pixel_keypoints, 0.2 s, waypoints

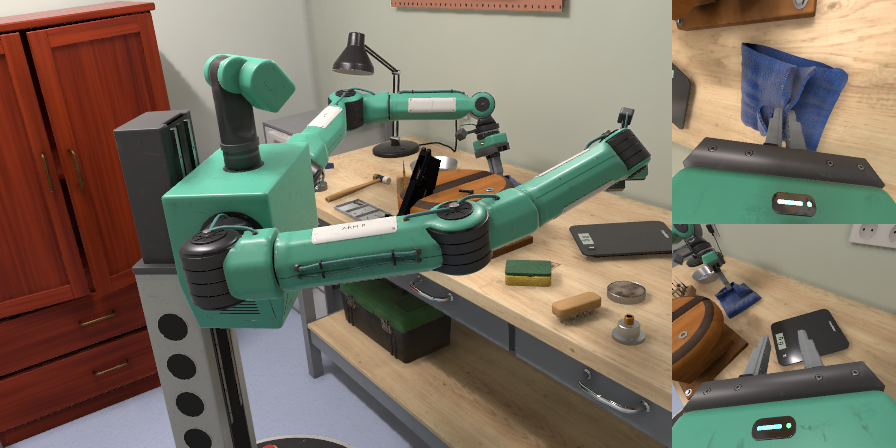R 563 -98 1423, 26 12 96, 97 -1 -26, 40. L 447 -121 1895, 23 97 1, -28 6 96, 6. Camera 1536, -11 -92 -38

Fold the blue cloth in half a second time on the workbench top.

R777410500 L648372506656436507662433503
